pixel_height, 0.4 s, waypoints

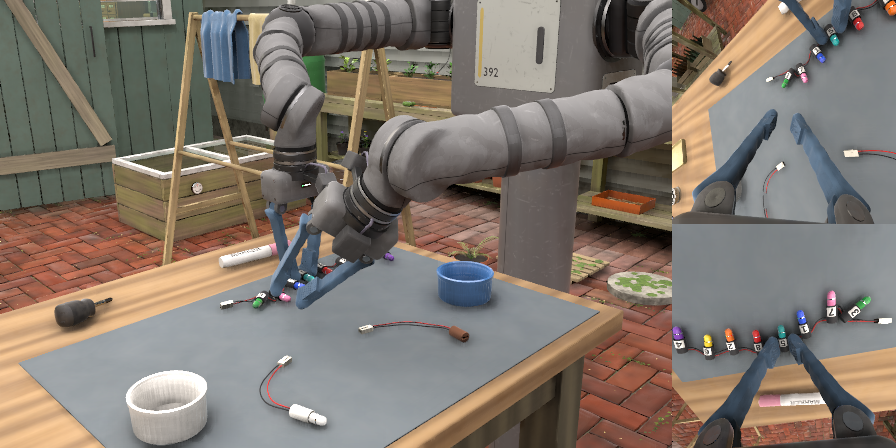R -66 398 1007, 0 100 0, -76 0 -65, 15. L -65 354 829, -58 74 33, 81 56 17, 22. Camera 413, -1 31 95, 100 2 0

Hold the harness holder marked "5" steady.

R300259029500500500513 L246304052441535507500
